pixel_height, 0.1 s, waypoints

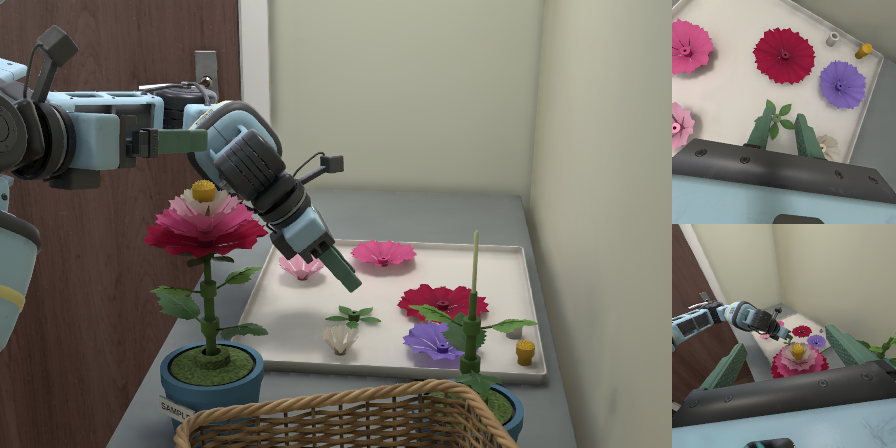R -183 268 955, 56 21 80, 83 -10 -55, 110. L 16 544 1251, 61 79 11, 19 0 -98, 32. Camera 619, 0 35 94, 100 0 0

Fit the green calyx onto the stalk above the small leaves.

R149137351 L346282061500499500500
